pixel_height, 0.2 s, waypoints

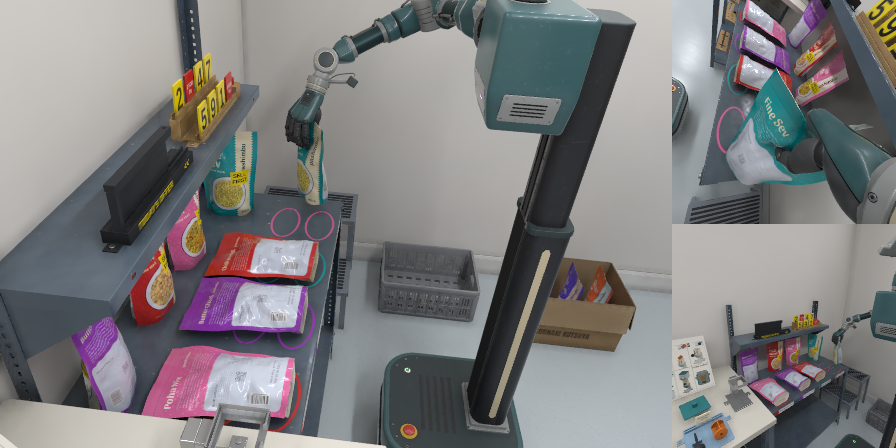R -42 631 1378, 4 100 8, -55 9 -83, 3, tips 18 45 122, 21 64 128, 4 63 127, -12 65 122, -27 83 110. Base. Camera 850, 3 55 84, 100 -5 0

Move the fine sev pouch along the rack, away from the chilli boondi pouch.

R308138219500465500497t501512494i500490498m501496499r500501500l499501500 B500500500
